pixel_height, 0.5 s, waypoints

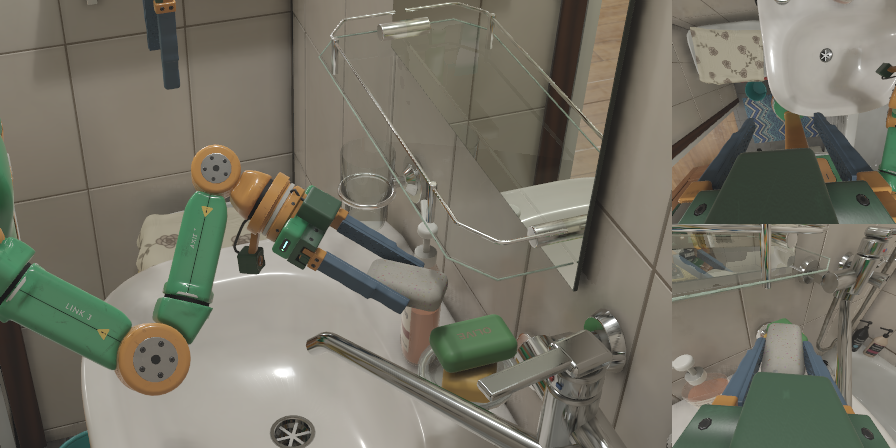R 82 782 881, 87 40 -29, -32 1 -95, 49. L -190 658 1127, 0 100 0, 32 0 -95, 80. Camera 1008, 1 62 78, 100 -1 0

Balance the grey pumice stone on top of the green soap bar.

R424293221501505499490 L162057350500500500500
